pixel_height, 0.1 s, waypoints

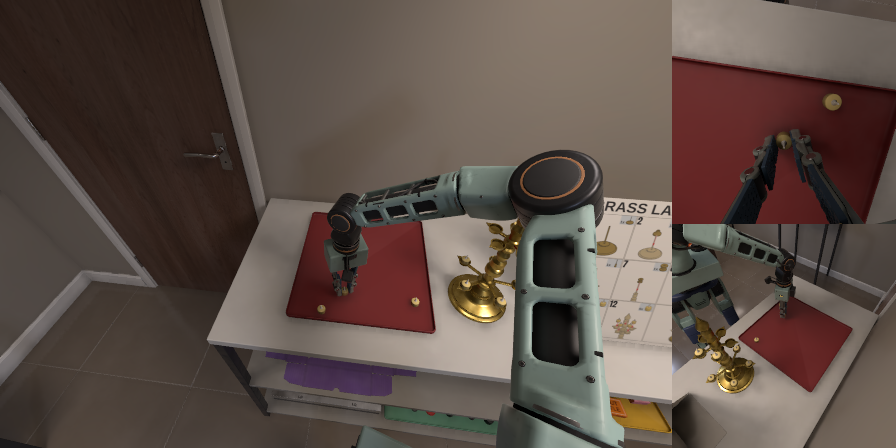R 24 688 448, 0 100 0, -96 0 -28, 21. Camera 727, 0 70 71, 100 0 0

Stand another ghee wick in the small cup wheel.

R350272114500500500499
